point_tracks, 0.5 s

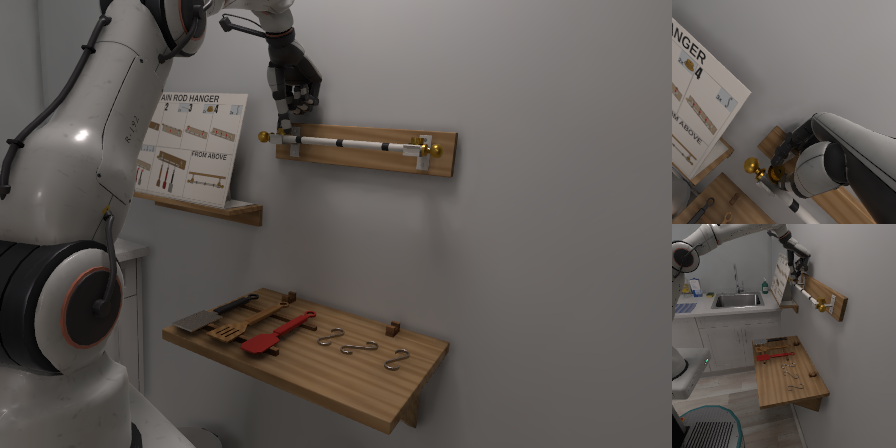R -125 -240 1059, -7 98 20, 34 -17 92, 0, tips 7 54 177, 37 80 179, 9 63 98, -14 59 88, -30 58 79. Base. Camera 448, 7 -98 -20
0: (285.8, 72.6, 1.035)
1: (281.7, 124.1, 1.050)
2: (285.4, 124.4, 1.069)
3: (0.007, 0.054, 0.177)
4: (0.037, 0.080, 0.179)
5: (0.009, 0.063, 0.098)
6: (-0.014, 0.059, 0.088)
7: (-0.030, 0.058, 0.079)
base: (0.000, 0.000, 0.000)

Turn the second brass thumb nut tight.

0: (285.9, 72.6, 1.035)
1: (281.9, 124.1, 1.050)
2: (285.6, 124.4, 1.068)
3: (0.024, 0.063, 0.173)
4: (0.027, 0.070, 0.173)
6: (-0.014, 0.059, 0.087)
